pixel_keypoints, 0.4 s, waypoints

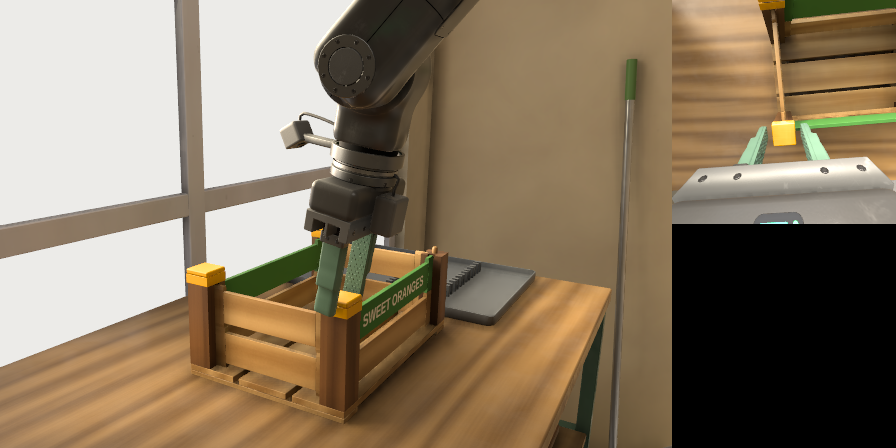R 5 71 591, -17 94 30, 50 -18 85, 46. Base. Camera 331, 2 -98 -22

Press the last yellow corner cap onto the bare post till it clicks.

R525421499487607498519580498 B500500500
